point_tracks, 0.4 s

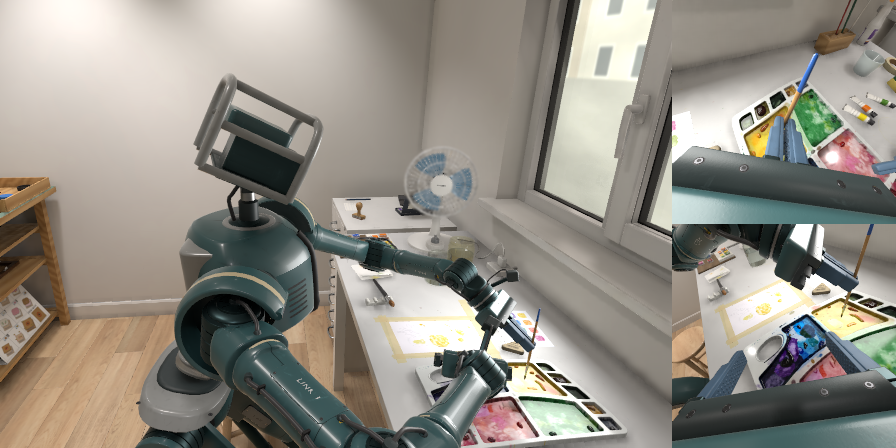R 273 287 901, 20 22 95, 97 11 -23, 110. L 427 267 974, 66 72 -23, -57 28 -77, 4. Base. Camera 675, 2 -94 -34
0: (473.8, 368.2, 0.787)
1: (435.8, 356.8, 0.916)
2: (501.5, 368.6, 0.886)
10: (487.3, 302.1, 1.002)
11: (526.0, 345.7, 0.965)
12: (528.5, 340.5, 0.983)
base: (0.000, 0.000, 0.000)

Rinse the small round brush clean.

0: (473.9, 368.3, 0.787)
1: (436.0, 356.9, 0.916)
2: (501.6, 368.7, 0.886)
10: (489.5, 300.0, 1.013)
11: (527.6, 342.9, 0.978)
12: (529.7, 338.6, 0.994)
